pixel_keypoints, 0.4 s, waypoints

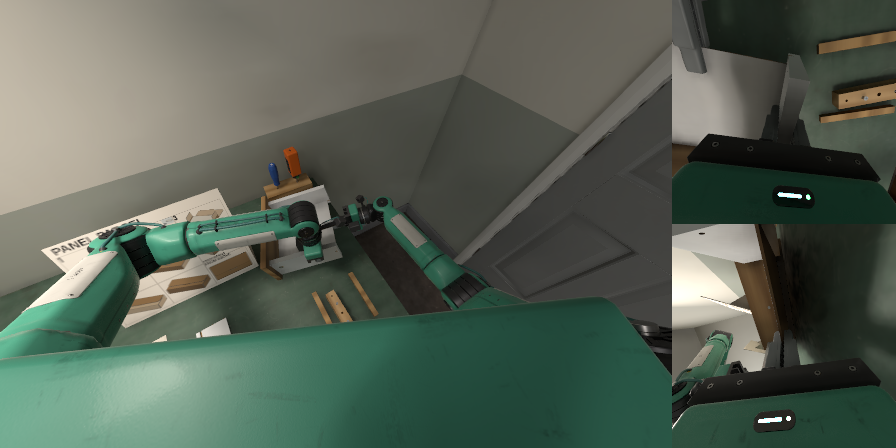R -30 8 815, -95 29 11, 25 51 82, 3. L -57 102 725, 11 55 83, 18 81 -56, 15. Base. Head -6 55. Camera 750, 0 -56 -83

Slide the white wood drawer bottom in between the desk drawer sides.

R521489496488499491491506506 L475518499482550505482541494 B500500500
